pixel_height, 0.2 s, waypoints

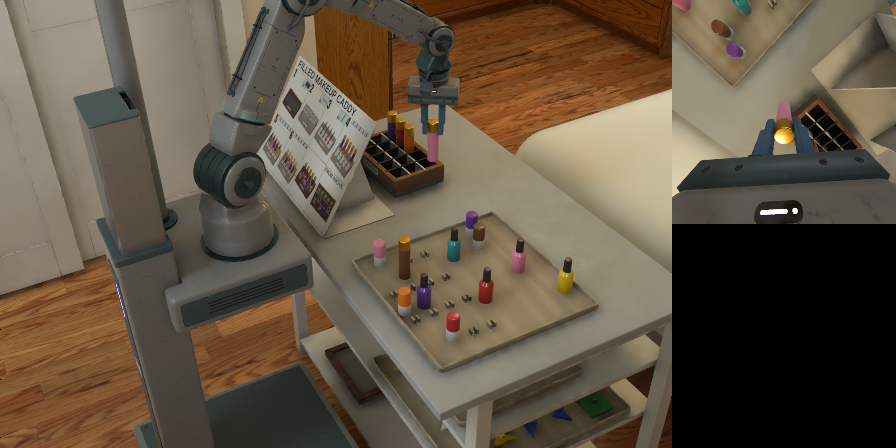R 173 950 1665, 0 100 -1, -98 0 20, 25. Camera 1161, -3 59 81, 100 5 0

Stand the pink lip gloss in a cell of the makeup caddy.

R426116211501501501475
